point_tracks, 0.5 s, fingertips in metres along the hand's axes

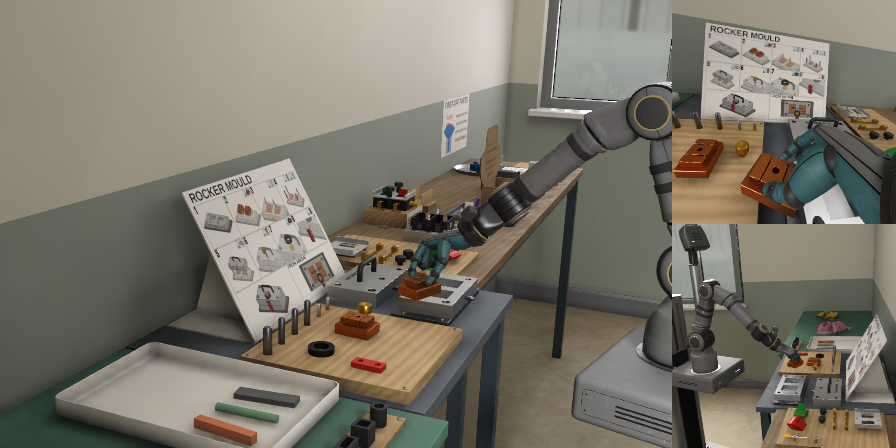R 162 101 1546, -45 87 -17, -62 -17 77, 18, tips 13 18 104, 14 60 105, 5 38 53. Base. Camera 557, 2 -97 -25
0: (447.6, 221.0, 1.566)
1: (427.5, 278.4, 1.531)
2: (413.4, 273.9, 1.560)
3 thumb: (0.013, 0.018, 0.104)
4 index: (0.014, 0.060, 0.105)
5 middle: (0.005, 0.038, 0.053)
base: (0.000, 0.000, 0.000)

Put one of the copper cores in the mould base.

0: (465.7, 215.1, 1.597)
1: (433.1, 266.8, 1.589)
2: (429.0, 264.0, 1.610)
3 thumb: (0.018, 0.050, 0.093)
4 index: (0.017, 0.029, 0.092)
